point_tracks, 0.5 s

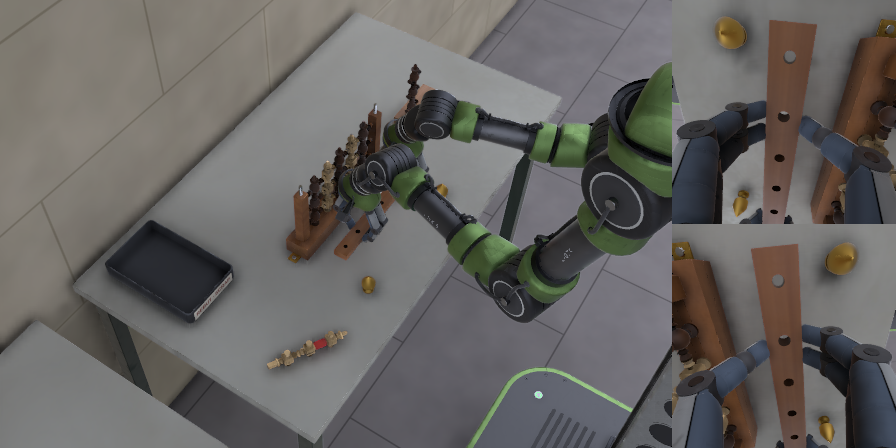R 142 -101 1863, 2 63 77, 83 41 -37, 23, tips 0 -20 144, 12 21 146, -12 21 146. L 50 9 1775, 3 64 77, -83 -41 37, 23, tips 0 20 144, 12 -21 146, -12 -21 146. Base. Camera 1481, 0 -62 -78
0: (402.1, 137.7, 1.770)
1: (391.6, 172.9, 1.871)
2: (408.7, 180.7, 1.855)
3: (0.000, -0.020, 0.144)
4: (0.012, 0.021, 0.146)
5: (-0.012, 0.021, 0.146)
10: (358.3, 188.6, 1.683)
11: (350.1, 222.8, 1.783)
12: (367.7, 231.4, 1.767)
13: (0.000, 0.020, 0.144)
14: (0.012, -0.021, 0.146)
15: (-0.012, -0.021, 0.146)
base: (0.000, 0.000, 0.000)

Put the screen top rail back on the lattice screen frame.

0: (401.4, 87.7, 1.669)
1: (393.8, 129.1, 1.767)
2: (405.8, 134.3, 1.756)
3: (0.000, 0.008, 0.131)
4: (0.012, -0.004, 0.136)
5: (-0.012, -0.004, 0.136)
10: (354.8, 138.7, 1.581)
11: (349.7, 179.5, 1.679)
12: (361.9, 185.2, 1.668)
13: (0.000, -0.006, 0.132)
14: (0.012, 0.004, 0.136)
15: (-0.012, 0.003, 0.136)
